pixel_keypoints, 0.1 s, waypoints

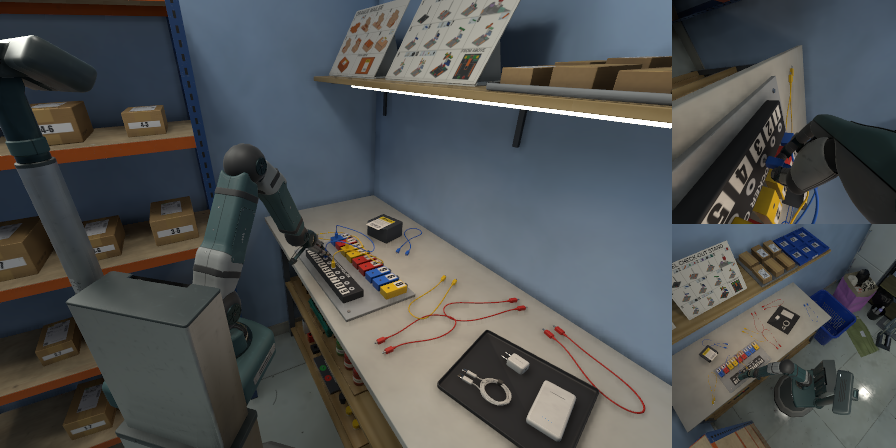R -39 112 1286, 66 55 52, -32 -42 85, 0, tips 14 39 123, 17 60 125, 7 45 63. Base. Camera 742, -3 -89 -45

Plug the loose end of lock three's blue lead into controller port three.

R468520503490547502488543502t506523490i503473487m500500500 B501500500
